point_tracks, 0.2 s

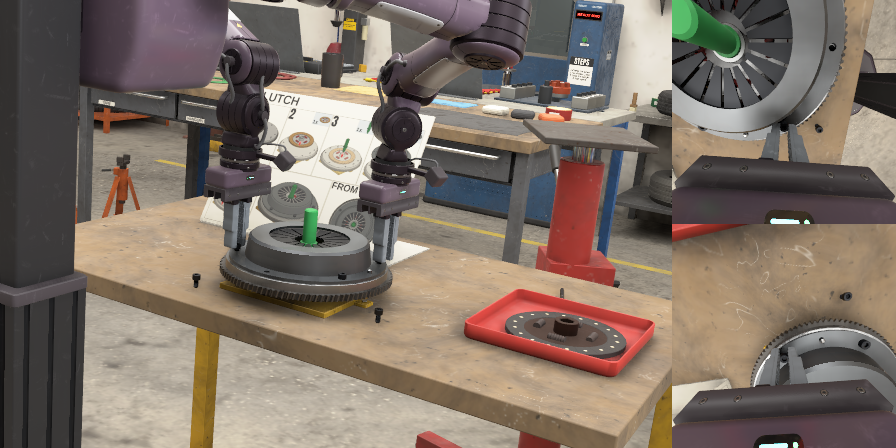R 77 47 1569, -9 97 25, -59 15 -79, 12. L -164 24 1577, -9 97 24, -59 14 -79, 11. Base. Camera 1296, 9 -97 -24
0: (389.9, 179.7, 1.540)
1: (387.8, 250.5, 1.582)
2: (377.0, 253.9, 1.557)
10: (238.6, 165.6, 1.548)
11: (227.5, 239.6, 1.564)
12: (240.2, 236.6, 1.589)
base: (0.000, 0.000, 0.000)

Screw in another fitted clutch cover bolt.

0: (389.7, 179.6, 1.540)
1: (391.2, 249.8, 1.587)
2: (373.0, 254.1, 1.553)
10: (239.0, 165.9, 1.549)
11: (223.5, 240.1, 1.561)
12: (244.6, 236.4, 1.595)
